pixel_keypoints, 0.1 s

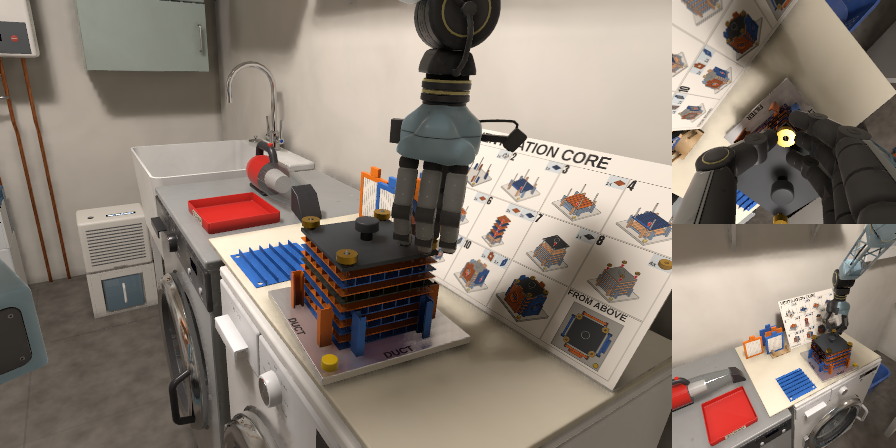R 130 12 614, -3 93 36, -35 33 -88, 21, tips 0 -20 175, 30 15 176, 0 24 178, -30 14 176. Base. Camera 402, 3 -93 -36

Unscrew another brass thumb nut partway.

R600384498588506489593517508t500509496i500499500m500489497r500500500 B500500500
